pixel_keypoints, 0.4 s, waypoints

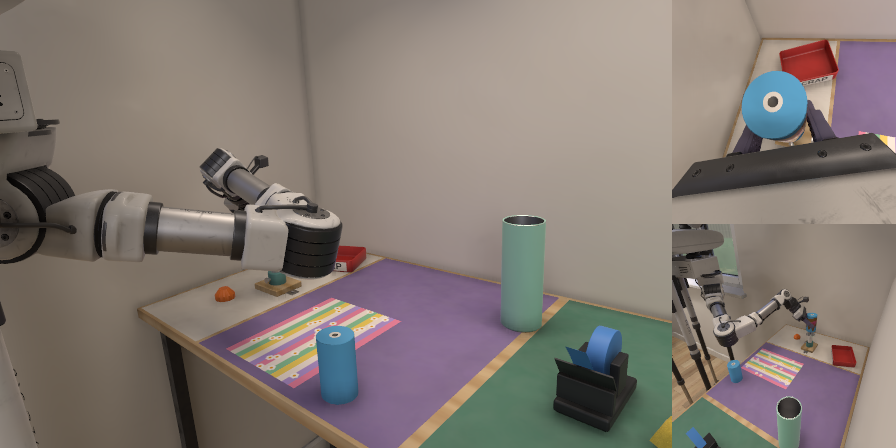R -157 -7 1100, 34 47 82, 92 4 -40, 53. Base. Camera 1232, -7 -96 -25

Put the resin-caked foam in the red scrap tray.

R406400479419443479443444482
